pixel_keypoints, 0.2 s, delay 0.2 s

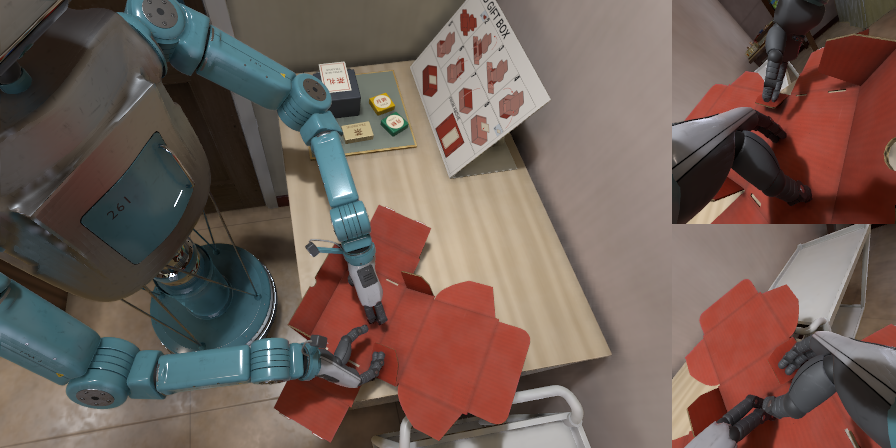R 70 244 797, 63 -40 66, 47 88 9, 48, tips 15 15 124, 21 78 125, 4 78 126. L 60 172 885, 0 45 89, -45 -80 40, 80, tips 15 0 124, 21 -93 125, 4 -97 124. Base. Camera 1704, 1 -45 -89

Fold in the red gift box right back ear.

R482769458510678466530724464t500500500i500500500m500500499 L529588523514585518533639524t501500500i500499500m500502501 B500500500
